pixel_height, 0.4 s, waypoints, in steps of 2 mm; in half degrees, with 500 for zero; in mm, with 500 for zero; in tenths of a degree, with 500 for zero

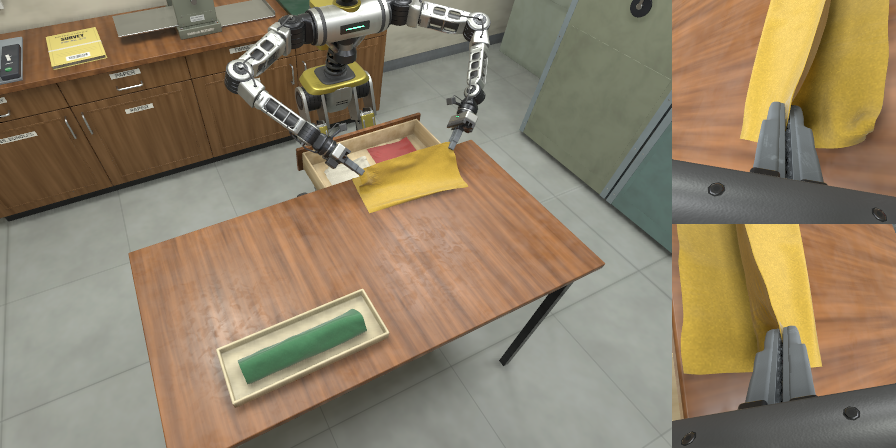R 84 962 1051, 80 55 -24, 27 -69 -67, 2. L 414 962 1183, -42 55 -72, -27 68 68, 2. Base. Camera 1845, 0 76 65, 100 -1 0

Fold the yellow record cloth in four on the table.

R355173424507500503498 L445149424507501503498
